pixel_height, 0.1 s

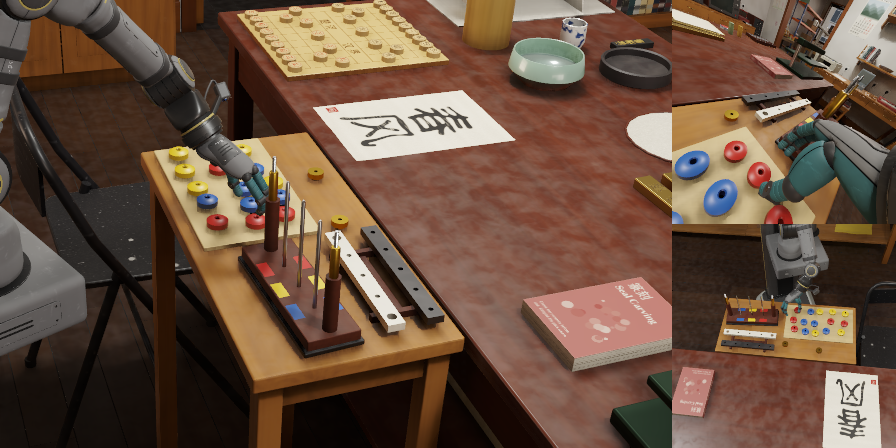R -76 881 1476, 24 95 21, 67 -1 -74, 47, tips 13 10 105, 20 70 105, 5 70 105. Base. Camera 944, 3 53 85, 100 -6 0

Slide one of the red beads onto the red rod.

R250206047501501500493t500506499i500496500m500496499 B500500500
